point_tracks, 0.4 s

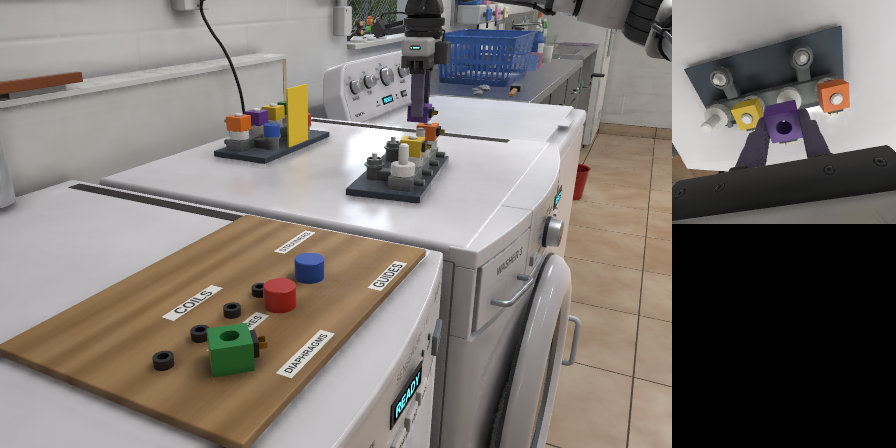R 149 -206 1061, 1 93 36, 35 -34 88, 35. Base. Camera 317, 0 -93 -36
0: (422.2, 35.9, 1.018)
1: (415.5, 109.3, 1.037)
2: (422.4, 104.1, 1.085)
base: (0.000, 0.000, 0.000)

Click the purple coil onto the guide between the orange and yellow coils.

0: (424.0, 42.2, 1.027)
1: (418.2, 114.2, 1.052)
2: (423.3, 109.9, 1.089)
